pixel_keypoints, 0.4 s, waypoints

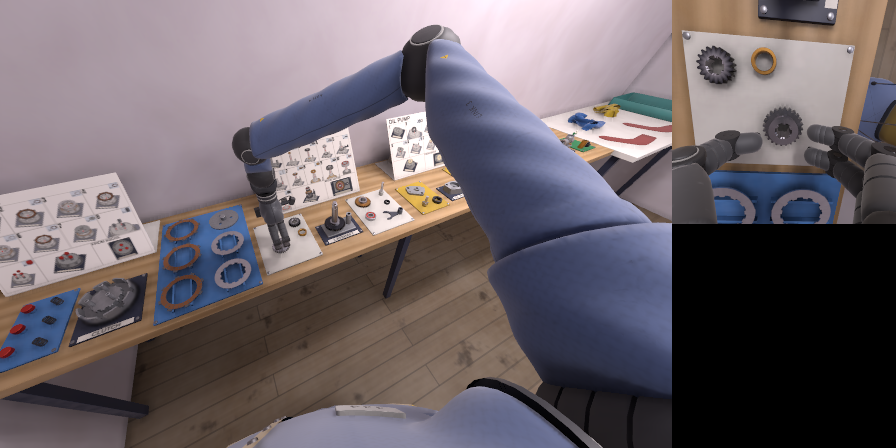R -210 50 821, 1 73 69, 43 61 -66, 51, tips 0 -37 161, 15 36 163, -15 36 163. Camera 1478, 0 -71 -71

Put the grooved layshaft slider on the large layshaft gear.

R437489520441514522447535514t500500500i500500500m500500500
